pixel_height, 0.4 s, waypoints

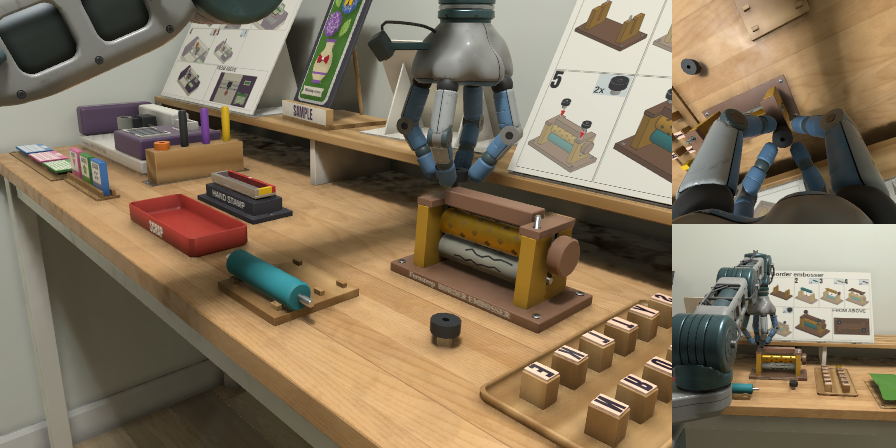R 139 158 684, 0 100 0, 48 0 88, 34, tips 0 -27 157, 27 0 157, 0 26 157, -26 0 156. Base. Camera 280, 0 32 95, 100 -1 0

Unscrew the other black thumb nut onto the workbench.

R455166122500604500503t500500500i501500501m500502501r498500500 B500500500
